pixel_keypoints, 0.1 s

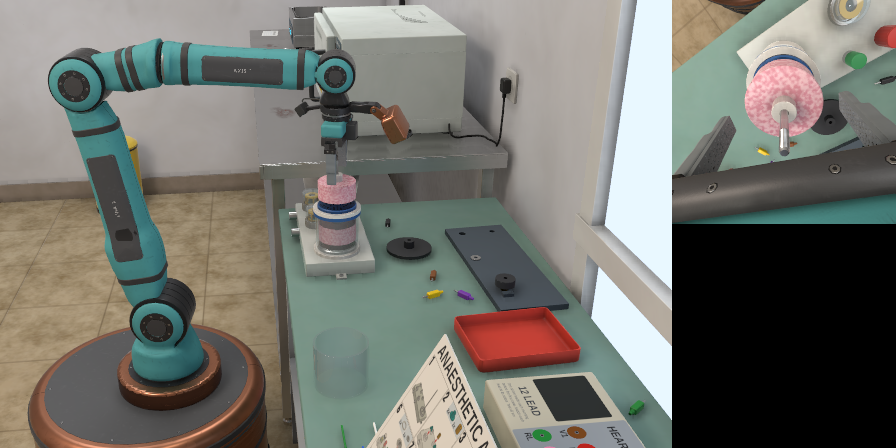R 2 -122 1760, 1 91 41, 20 -41 89, 110. Base. Camera 849, -1 -91 -41

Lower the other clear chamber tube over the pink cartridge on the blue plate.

R503326484498420482510390486 B500500500
